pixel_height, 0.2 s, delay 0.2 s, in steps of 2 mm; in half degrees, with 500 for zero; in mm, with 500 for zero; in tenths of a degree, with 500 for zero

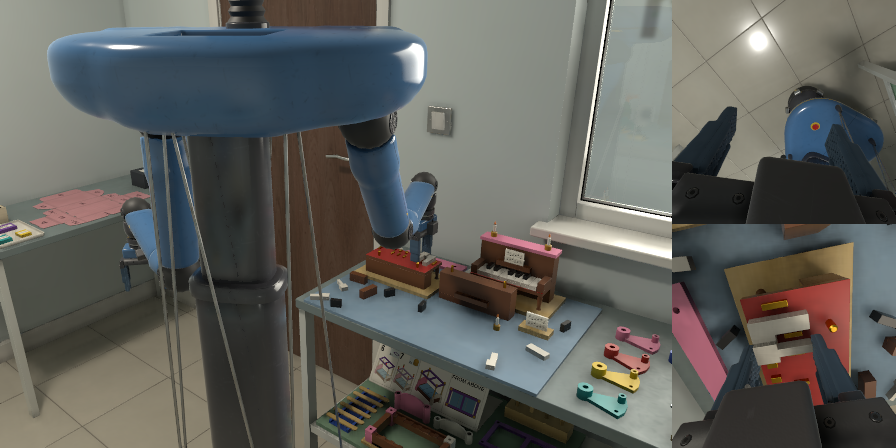R 250 734 1608, 0 100 0, -64 0 -77, 55. L -549 754 1468, 0 100 0, 99 0 13, 94. Base. Camera 1563, 0 37 93, 100 1 0

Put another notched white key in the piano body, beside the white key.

R420255412500500500492 L146283405 B500500500
